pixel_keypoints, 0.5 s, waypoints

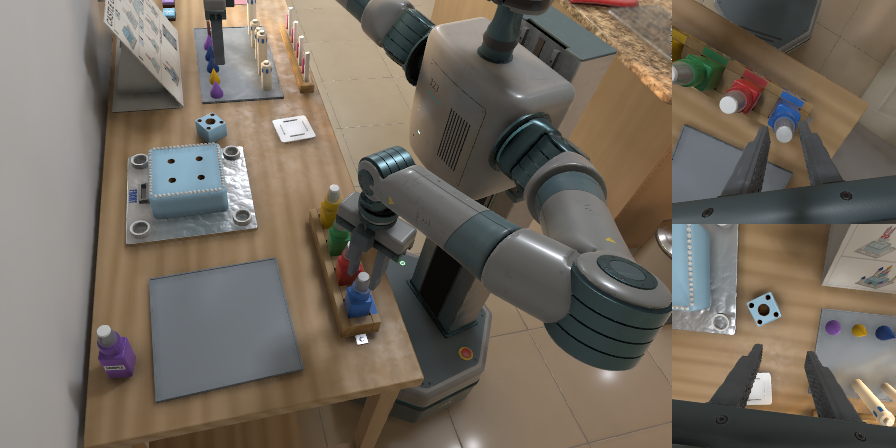R -292 -429 1262, -9 65 75, -20 -75 63, 56. L 53 95 939, -9 65 76, 78 52 -36, 38. Base. Camera 1767, 9 -65 -75

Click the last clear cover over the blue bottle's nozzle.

R379173500 L537505487536574493522560483
